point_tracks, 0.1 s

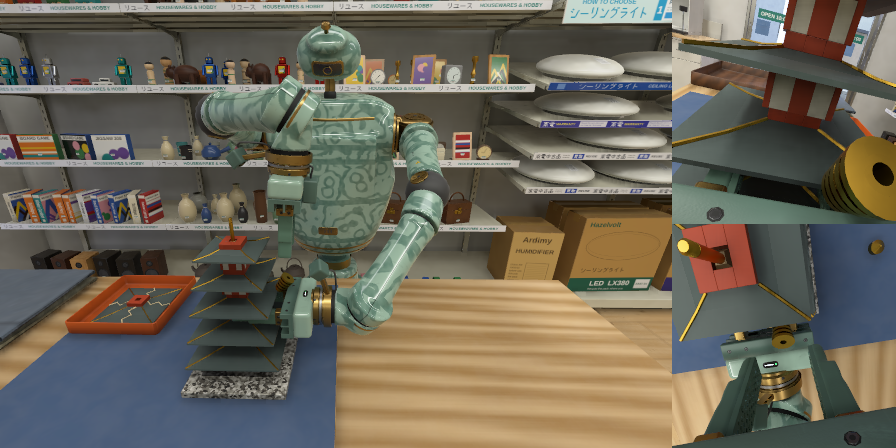R -82 32 527, -8 93 36, -4 -37 93, 40. L -158 138 547, -100 -2 2, 3 -36 93, 45. Base. Camera 459, 0 -93 -36
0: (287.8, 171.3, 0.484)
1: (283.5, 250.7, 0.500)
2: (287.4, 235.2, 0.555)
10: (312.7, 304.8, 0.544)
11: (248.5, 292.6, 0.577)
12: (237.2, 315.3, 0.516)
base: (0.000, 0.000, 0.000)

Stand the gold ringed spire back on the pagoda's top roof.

0: (287.4, 171.4, 0.484)
1: (283.3, 250.9, 0.499)
2: (287.3, 235.6, 0.555)
10: (312.6, 305.2, 0.544)
11: (247.7, 294.6, 0.573)
12: (238.2, 313.9, 0.521)
